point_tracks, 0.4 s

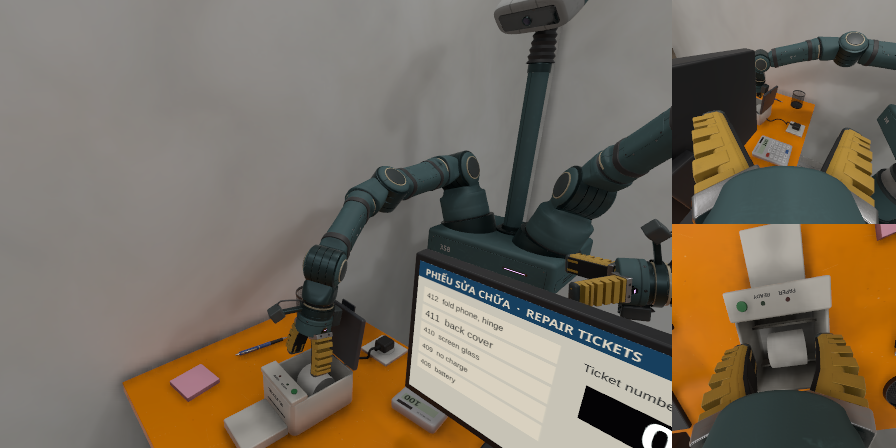R -58 268 751, -19 96 19, -62 -27 74, 60. L 373 85 606, -87 -2 49, 48 -25 84, 87. Camera 1356, 1 -95 -32
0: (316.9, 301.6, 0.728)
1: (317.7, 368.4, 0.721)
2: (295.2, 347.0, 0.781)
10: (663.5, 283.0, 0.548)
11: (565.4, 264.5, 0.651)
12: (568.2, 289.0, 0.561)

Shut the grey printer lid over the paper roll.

0: (323.3, 284.9, 0.726)
1: (316.8, 346.8, 0.731)
2: (305.3, 336.7, 0.761)
10: (663.6, 283.0, 0.548)
11: (565.5, 264.5, 0.651)
12: (568.3, 289.0, 0.561)
